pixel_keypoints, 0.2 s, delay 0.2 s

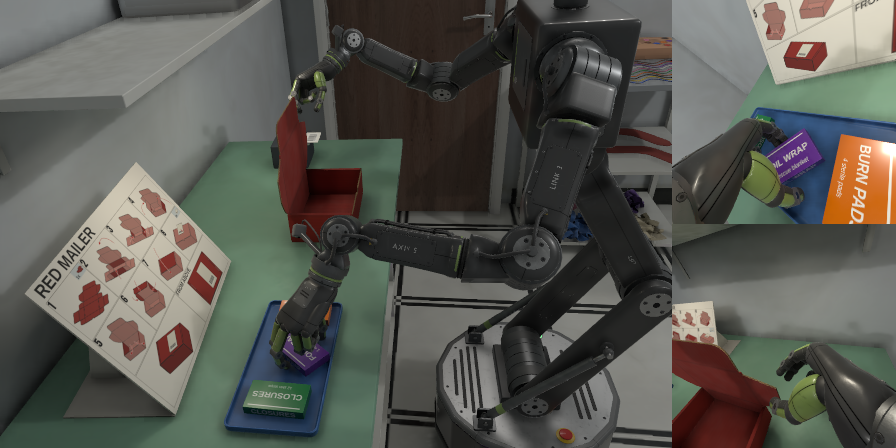R -75 -311 1403, -4 98 -22, -99 -1 15, 32, tips 15 23 124, 24 70 126, 6 70 125, -10 40 66, -21 39 59. L -60 219 939, 8 84 53, 74 -41 53, 71, tips 15 -4 125, 24 -89 125, 7 -90 126, -10 -40 66, -22 -39 59. Base. Camera 1517, -8 -84 -53

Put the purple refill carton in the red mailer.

R473264500479325500463325500t500500500i500500500m500500500r500500500l500500500 L457604500480667494451697507t500489500i500513500m500513500r500500500l501500500 B500500500
